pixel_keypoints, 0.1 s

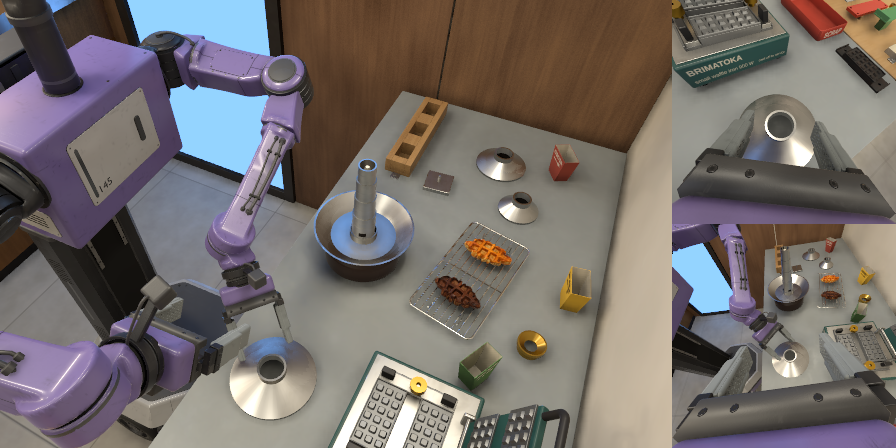R -168 129 664, 34 -13 93, 91 28 -30, 94. L -132 222 945, 29 95 8, -92 30 -26, 80. Base. Camera 956, 0 -66 -75

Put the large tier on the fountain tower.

R307697500 L410588501403694501454665501
